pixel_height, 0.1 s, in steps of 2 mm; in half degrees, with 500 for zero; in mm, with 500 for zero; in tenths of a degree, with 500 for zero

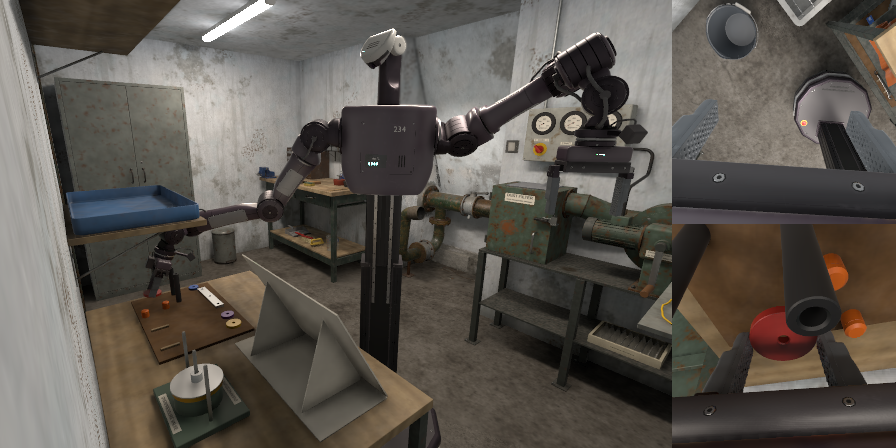R -630 524 1098, -33 92 -20, 52 0 -85, 54. L 488 143 672, 0 100 0, -99 0 12, 110. Base. Camera 1410, 0 25 97, 100 0 0

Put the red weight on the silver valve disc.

R155289453492493512490 L582208633500500500500 B500500500
